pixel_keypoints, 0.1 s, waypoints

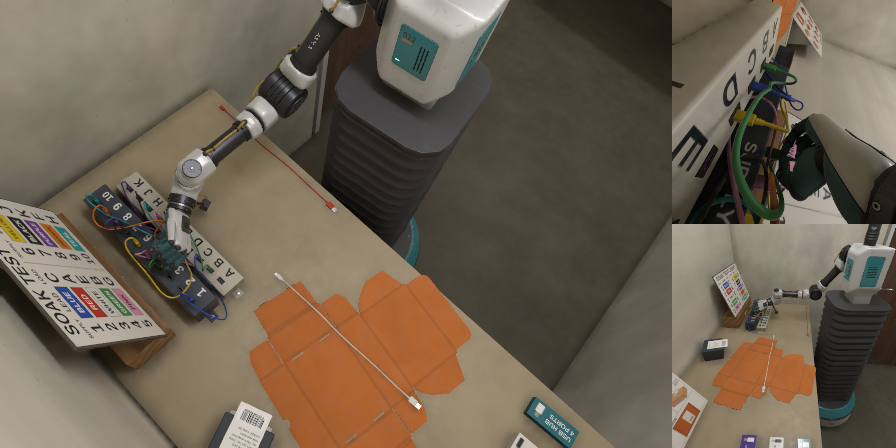R -434 96 1137, -74 67 -3, 63 68 -38, 0, tips 16 38 107, 20 52 108, 7 45 63, -11 43 56, -22 42 51. Base. Camera 2041, 11 -40 -91

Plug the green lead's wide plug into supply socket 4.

R357510513317554515323566513t503512493i501489493m500500500r501500500l500500500 B500500500
